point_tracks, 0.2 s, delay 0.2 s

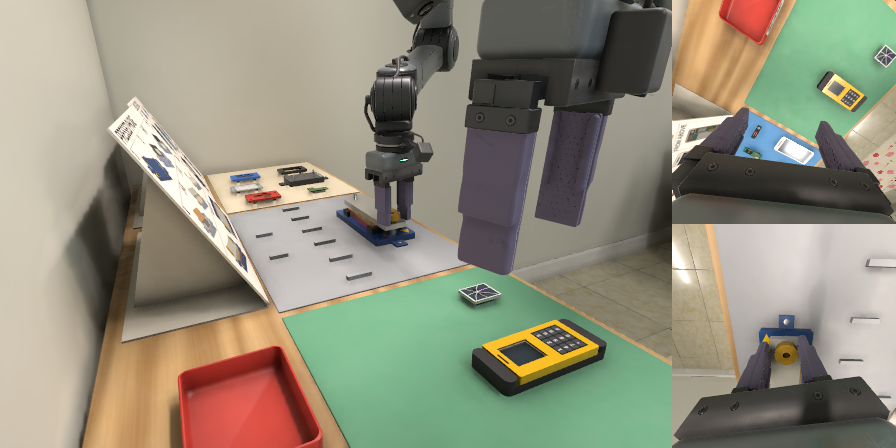R 108 -16 773, 5 93 35, -82 24 -51, 39. L 119 -1 256, -1 94 35, 72 -24 65, 94. Base. Camera 311, -5 -93 -35
0: (392.9, 150.0, 0.731)
1: (404.8, 210.7, 0.788)
2: (381.0, 218.0, 0.758)
10: (567.2, 3.2, 0.214)
11: (561.5, 202.5, 0.293)
12: (481.4, 247.2, 0.219)
base: (0.000, 0.000, 0.000)

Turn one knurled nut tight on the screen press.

0: (392.3, 150.0, 0.730)
1: (392.2, 209.2, 0.800)
2: (391.7, 219.8, 0.745)
10: (566.2, 3.0, 0.214)
11: (560.7, 202.4, 0.293)
12: (480.4, 247.0, 0.219)
